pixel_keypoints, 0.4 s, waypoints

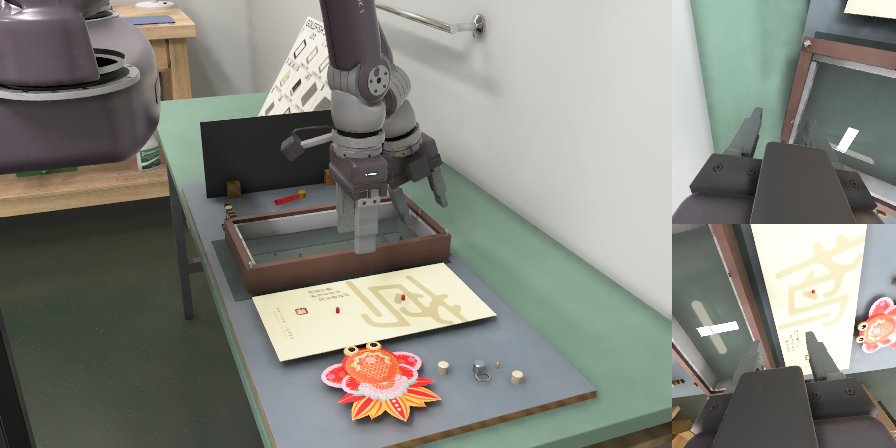R 28 13 924, -1 90 43, 33 41 -85, 60. L 149 -28 1121, 33 79 51, -88 45 -13, 60. Base. Camera 524, 0 -90 -44

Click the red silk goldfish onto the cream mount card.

R520393500 L565359485564467486604436486 B501499500
